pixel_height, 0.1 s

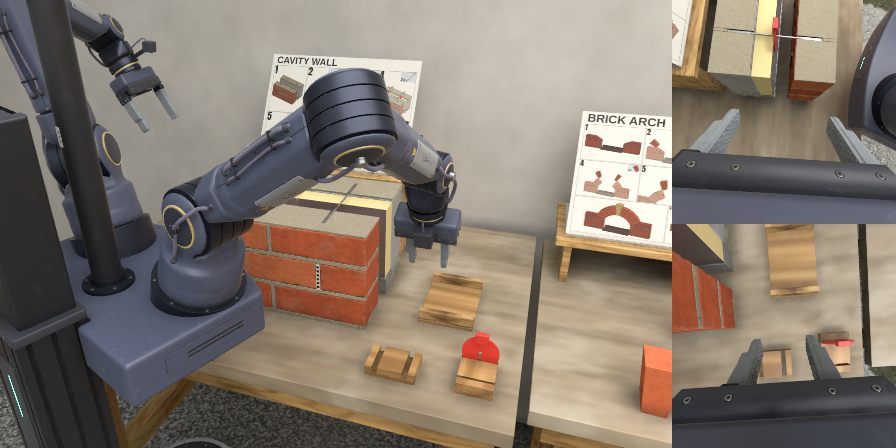R 165 541 947, 11 93 35, 94 1 -34, 49. L -425 372 1328, 49 86 -17, -34 0 -94, 101. Base. Camera 766, -1 44 90, 100 2 0

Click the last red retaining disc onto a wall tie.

R449280192498500500500 L158119394 B500500500
